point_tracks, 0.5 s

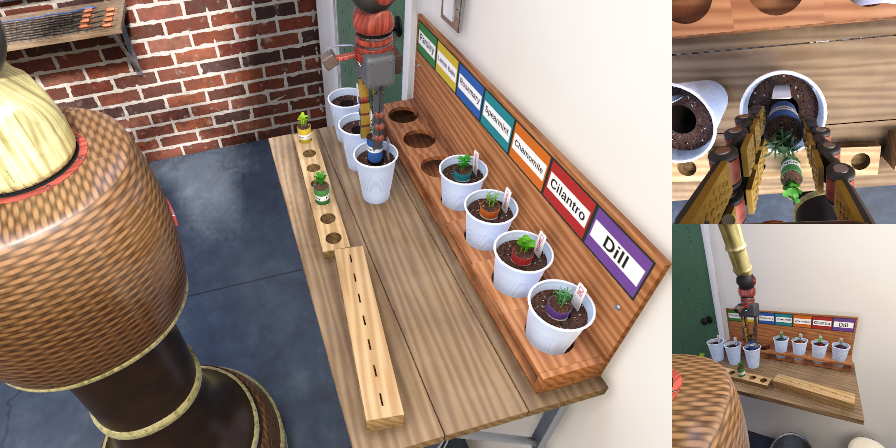R 76 -179 970, 6 71 70, 21 68 -71, 32. Base. Camera 722, -6 -71 -70
0: (373.3, 76.5, 0.886)
1: (370.1, 125.4, 0.988)
2: (377.0, 139.8, 0.952)
base: (0.000, 0.000, 0.000)

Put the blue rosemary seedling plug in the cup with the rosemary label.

0: (373.0, 97.2, 0.914)
1: (370.4, 142.7, 1.016)
2: (376.9, 157.0, 0.981)
